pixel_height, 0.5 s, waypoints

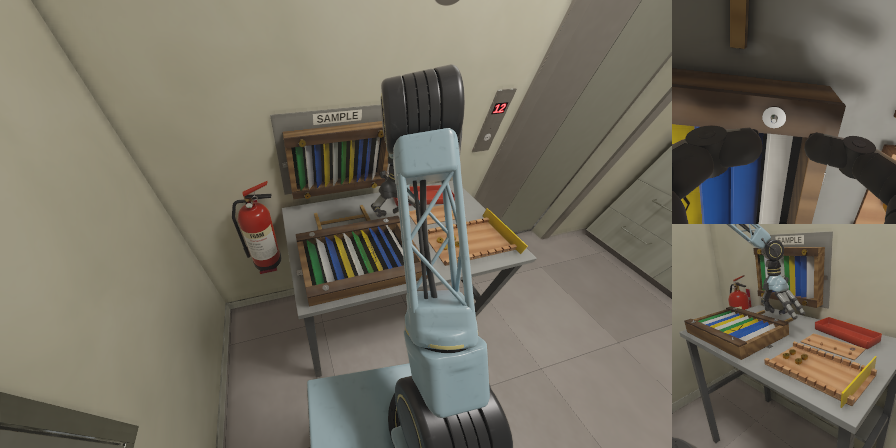R 225 694 772, 0 100 0, 95 -1 31, 30, tips 0 -28 158, 30 125 157, 0 25 160, -30 124 157. Base. Camera 796, 0 70 71, 100 0 0

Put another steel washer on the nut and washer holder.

R386215091500508501499t500500500i500500500m500500500r500500500 B500500500
